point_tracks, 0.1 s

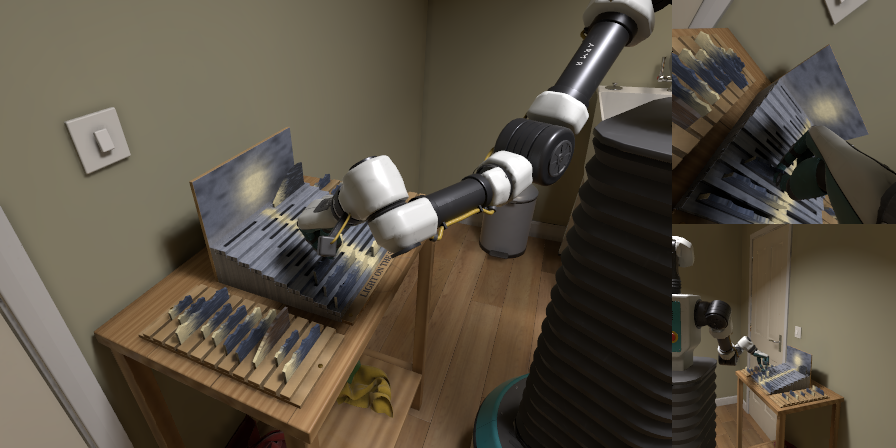R -18 50 739, 13 64 76, -85 -33 42, 0, tips 15 39 124, 16 54 126, 6 45 64, -10 42 58, -22 41 52. Base. Camera 1354, -6 -85 -52
0: (313.7, 206.4, 0.648)
1: (329.6, 252.7, 0.735)
2: (320.4, 248.8, 0.743)
3: (0.015, 0.039, 0.124)
4: (0.016, 0.054, 0.126)
5: (0.006, 0.045, 0.064)
6: (-0.010, 0.042, 0.058)
7: (-0.022, 0.041, 0.052)
base: (0.000, 0.000, 0.000)

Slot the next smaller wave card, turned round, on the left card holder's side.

0: (313.8, 208.9, 0.651)
1: (329.5, 254.8, 0.737)
2: (320.4, 250.9, 0.746)
3: (0.016, 0.047, 0.122)
4: (0.017, 0.045, 0.123)
6: (-0.010, 0.041, 0.058)
